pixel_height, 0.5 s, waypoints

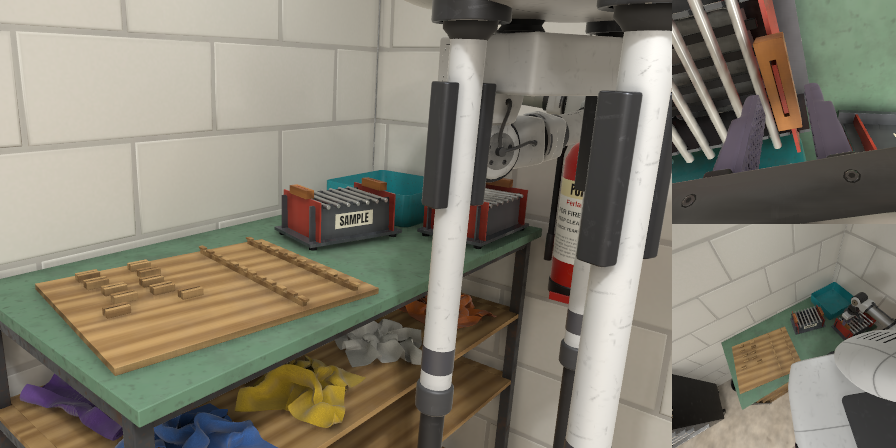R 300 255 1406, 0 100 0, -66 0 -75, 32. Base. Camera 413, 1 26 97, 100 -2 0

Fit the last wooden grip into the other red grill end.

R414161200500468500528 B500500500
